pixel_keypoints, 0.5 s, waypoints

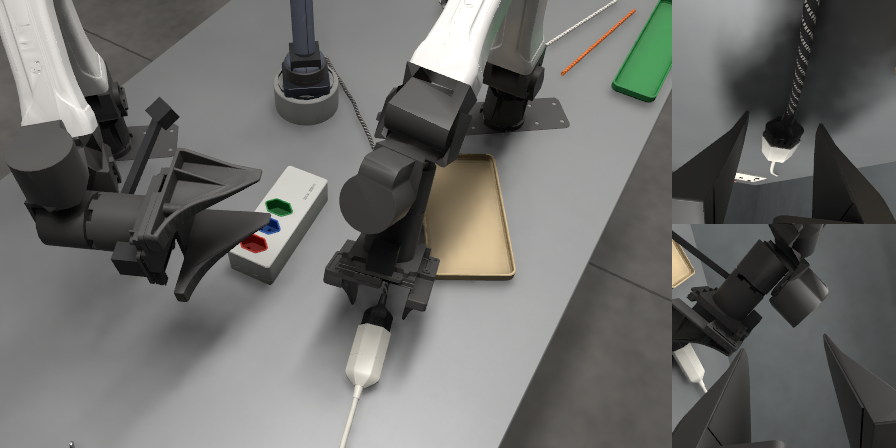R -81 -26 625, 99 9 -10, -3 -56 -83, 68. L 53 94 762, -17 90 40, 95 26 -18, 60. Camera 683, 0 -61 -79

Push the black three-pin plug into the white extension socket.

R302444500 L577392410586564401515535401
